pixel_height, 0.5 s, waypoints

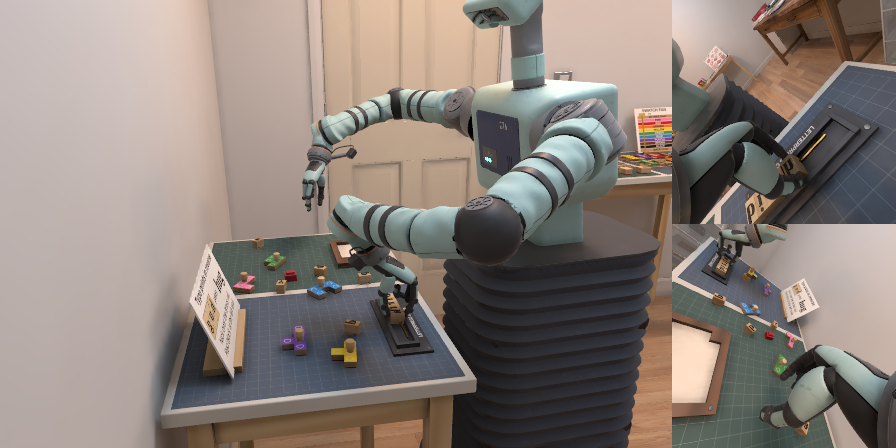R -70 374 1320, -1 100 -1, -50 -1 -87, 26, tips 13 13 105, 13 66 106, 5 36 62. L 99 466 883, -10 100 -1, -99 -10 -10, 13, tips 12 -22 104, 12 -56 105, 5 -38 52. Base. Camera 497, -1 31 95, 100 4 0

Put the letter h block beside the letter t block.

R314203123500500500501t500500500i500500500m500500500 L394312025502500489487t501487497i503514496m500500500 B500500500
